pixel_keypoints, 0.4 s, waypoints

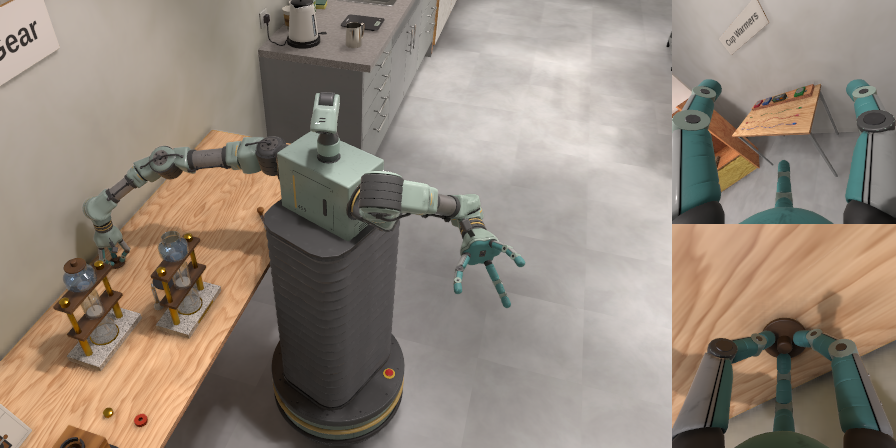R -790 125 2100, 1 75 66, -100 4 -3, 25, tips 0 -21 146, 18 11 147, -17 10 147. L 348 133 1286, 12 71 -70, -99 9 -8, 142, tips 0 82 147, 71 -41 147, -71 -41 147. Base. Camera 1500, -1 -75 -66

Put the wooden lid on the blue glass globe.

R272514500284550500277551500t500508500i493495500m508496500 L641529500620594500692583500 B500500500
